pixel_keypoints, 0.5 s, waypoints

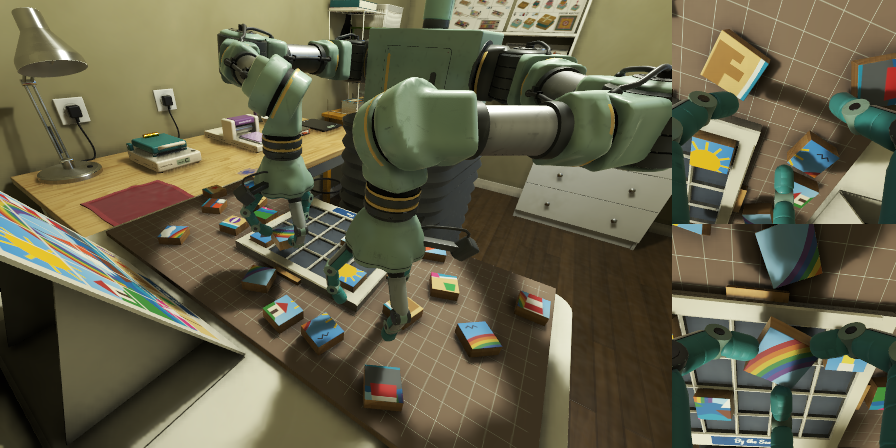R -89 19 547, -5 85 53, -51 -47 71, 45, tips 0 -29 134, 28 13 133, -28 14 133. L 54 109 422, -4 84 54, 25 53 -81, 80, tips 0 48 146, 42 -24 146, -42 -24 146. Base. Camera 377, 4 -86 -52

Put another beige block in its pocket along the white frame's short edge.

R509436536516532554494517511t500505499i486496493m514497493 L566610281554794282547664342t500500500i500500500m500500500 B500500500
